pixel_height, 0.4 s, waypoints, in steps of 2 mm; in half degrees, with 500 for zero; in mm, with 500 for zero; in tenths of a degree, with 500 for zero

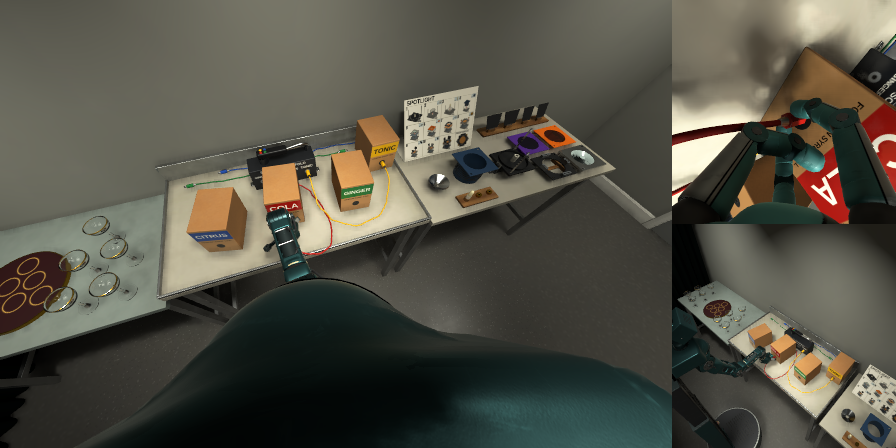R -195 809 478, -14 71 69, -14 -70 70, 25, tips 0 30 106, 14 8 153, -14 8 153. Base. Camera 1706, 0 86 51, 100 0 0

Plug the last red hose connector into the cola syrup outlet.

R288225449500500500518t500500499i512506500m489506500
